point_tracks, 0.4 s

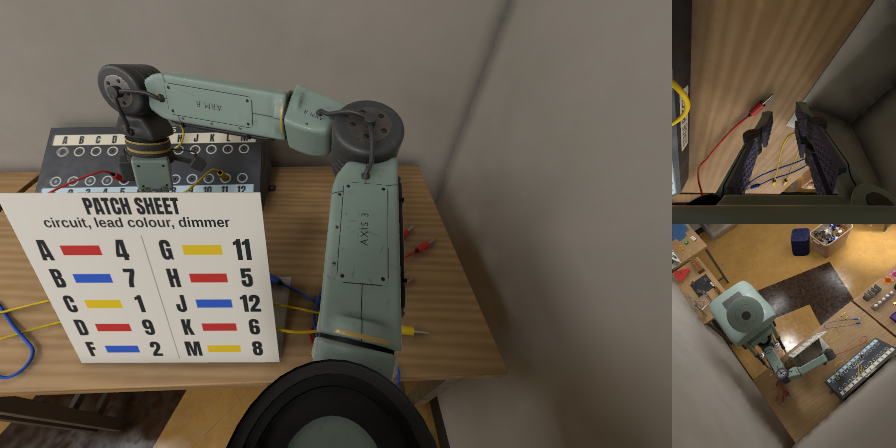R -350 -5 529, -18 82 54, 47 55 -69, 29. Base. Head -2 47. Camera 1312, 0 -68 -73
0: (152.9, 165.4, 0.465)
1: (164.4, 214.3, 0.546)
2: (164.7, 227.2, 0.513)
base: (0.000, 0.000, 0.000)
head: (-0.035, 0.820)

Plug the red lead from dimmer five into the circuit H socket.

0: (153.7, 170.9, 0.462)
1: (147.5, 213.8, 0.535)
2: (158.6, 228.5, 0.518)
